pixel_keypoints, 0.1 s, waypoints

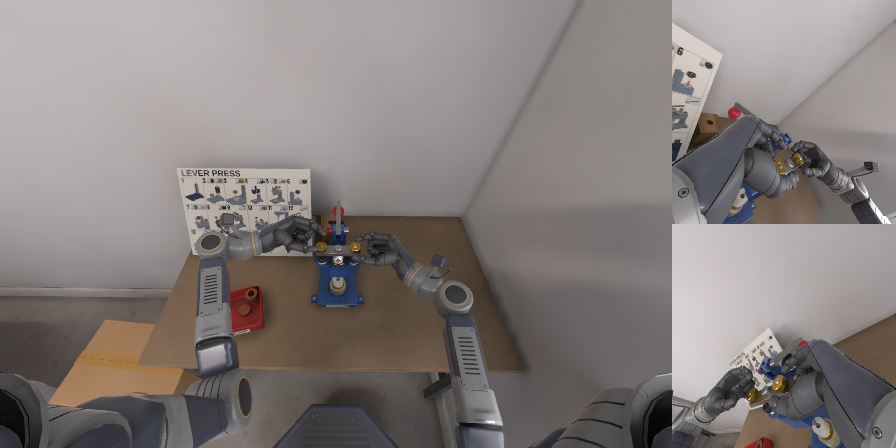R 56 59 634, -98 -3 19, 15 -74 65, 23, tips 15 21 125, 15 73 126, 6 43 74, -10 40 66, -21 40 59. L -45 39 619, 94 33 -13, -33 71 -63, 22, tips 15 -21 124, 15 -73 125, 7 -44 74, -10 -41 66, -21 -39 60. Base. Head 0 49. Camera 752, 0 -66 -75

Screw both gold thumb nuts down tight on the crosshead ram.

R569524531521543506520525499t500500500i500501500m500500499r500500500l500499501 L436498500476534496484511504t499501501i500500500m500500500r500500499l500500500 E502499
